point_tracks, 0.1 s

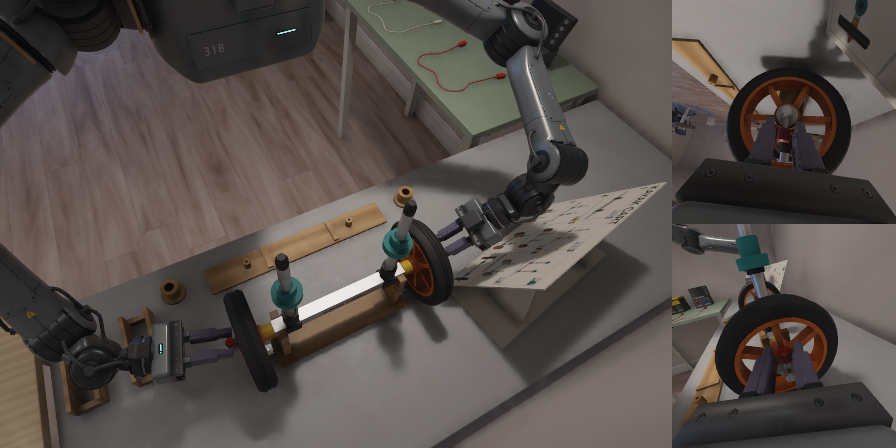R -202 219 720, 95 -7 31, 23 83 -51, 26. L 223 52 853, -75 52 40, 30 81 -50, 26. Base. Camera 885, 4 -54 -84
0: (154.0, 353.3, 0.684)
1: (224.2, 329.8, 0.732)
2: (226.3, 354.7, 0.709)
10: (487.7, 217.5, 0.806)
11: (442.3, 255.8, 0.842)
12: (433.1, 237.9, 0.865)
base: (0.000, 0.000, 0.000)

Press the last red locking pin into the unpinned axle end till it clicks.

0: (154.0, 353.3, 0.683)
1: (224.1, 328.5, 0.733)
2: (226.5, 356.1, 0.707)
10: (487.7, 217.5, 0.806)
11: (442.9, 256.9, 0.841)
12: (432.6, 237.0, 0.867)
